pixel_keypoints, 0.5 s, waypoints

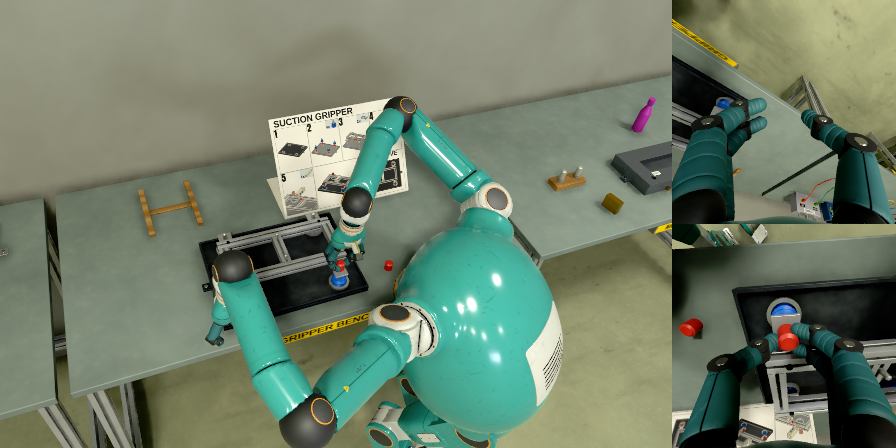R 16 103 1508, -14 65 75, -93 18 -33, 10, tips 0 -12 144, 12 15 146, -12 14 146. L -228 228 1217, -17 62 76, -56 57 -60, 38, tips 0 28 145, 12 -27 147, -12 -27 147. Base. Camera 1242, 6 -70 -72

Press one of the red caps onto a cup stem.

R511521511507563509501565511t500527485i500473486m500476488 L395614500t500500500i500500500m500500500 B500500500
